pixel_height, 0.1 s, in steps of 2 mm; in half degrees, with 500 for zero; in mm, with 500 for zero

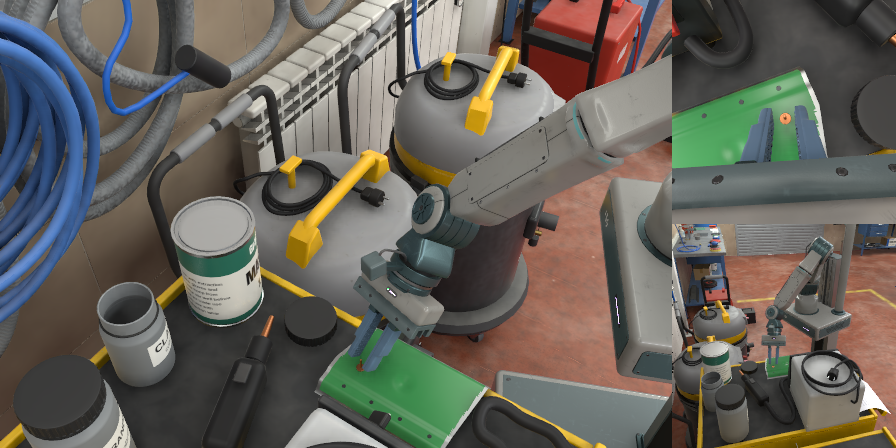R 38 788 532, -45 81 -38, -64 0 77, 20. Camera 1760, 0 71 71, 100 0 0

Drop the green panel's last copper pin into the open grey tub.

R363355486500500500480
